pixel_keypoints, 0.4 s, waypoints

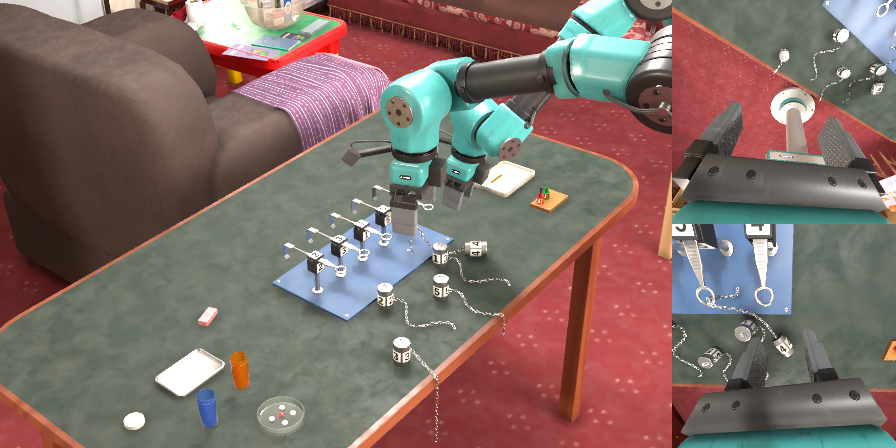R 247 -58 1955, -13 77 62, 51 -49 71, 46. L 126 -23 1540, 4 84 54, 35 -52 78, 94. Camera 1140, -4 -84 -54

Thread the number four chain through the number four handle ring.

R631401504617489497615463501 L577379500
